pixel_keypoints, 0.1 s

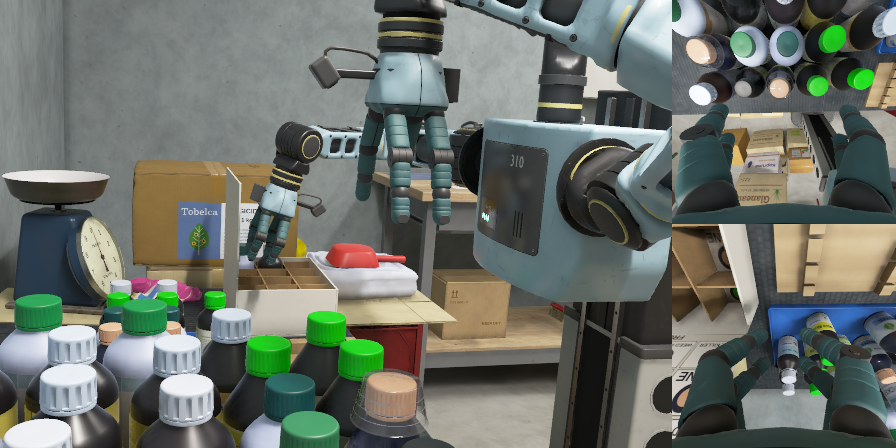R -143 55 1311, -34 93 11, 23 20 -95, 32, tips 19 -24 131, 19 24 131, -19 24 131, -19 -24 131. L 60 -25 658, -5 98 17, -21 -18 96, 112, tips 19 66 131, 19 -66 131, -19 -66 131, -19 66 131. Base. Camera 1226, 6 -98 -18

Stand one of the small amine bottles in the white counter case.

R440465443415553446419564439t500500500i500500500m500500500r500500500 L570267499543446500584477500
